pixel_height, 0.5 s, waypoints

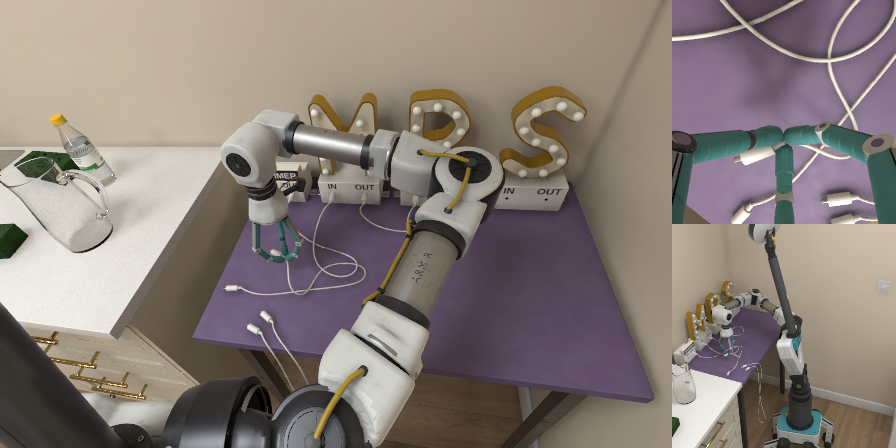R -200 628 508, -2 100 0, 12 1 -99, 3, tips 0 -8 198, 5 3 198, -8 5 199. Base. Camera 696, -9 72 69, 99 13 0

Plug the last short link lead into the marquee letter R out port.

R344261069500543501497t500505498i494497498m508495497 B500500500
